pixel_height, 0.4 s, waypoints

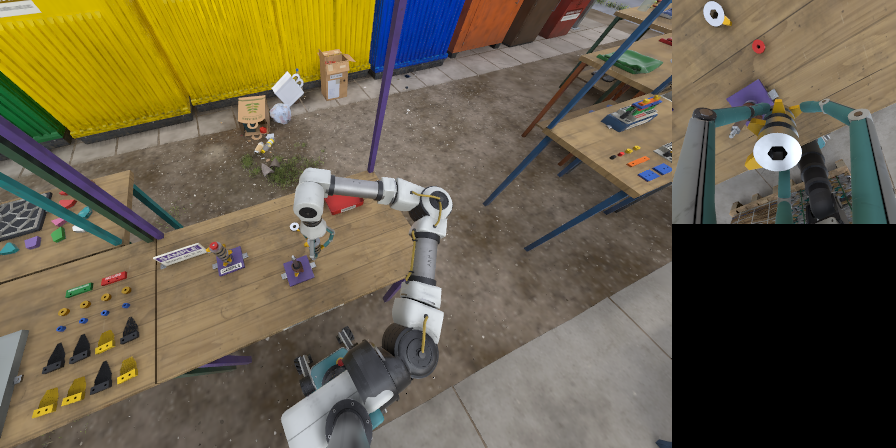R -73 771 359, 0 100 0, 79 0 -61, 46, tips 0 -28 198, 27 16 199, -25 15 199. Camera 952, 0 86 52, 100 0 0

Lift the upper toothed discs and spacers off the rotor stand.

R335254064500500500486t500527491i465479486m534479486
